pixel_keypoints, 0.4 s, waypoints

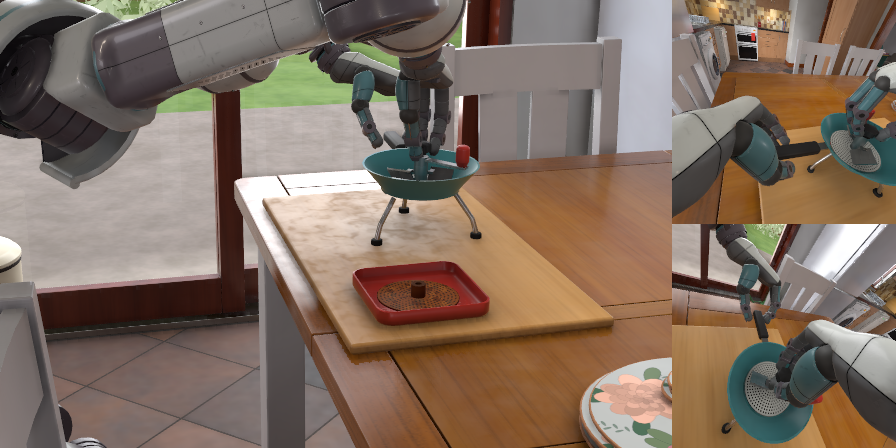R 132 -122 1729, -1 94 34, 45 -30 84, 21, tips 21 37 153, 34 79 155, 9 79 154. L 94 -149 1909, 14 95 -30, -97 7 -22, 30, tips 21 -33 153, 30 -83 155, 6 -83 155. Camera 1406, 1 -94 -34

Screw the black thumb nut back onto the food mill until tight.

R584268501575383507590380494t503511497i499494498m500494498 L543273500541369500567367500t500499500i500500500m500500500
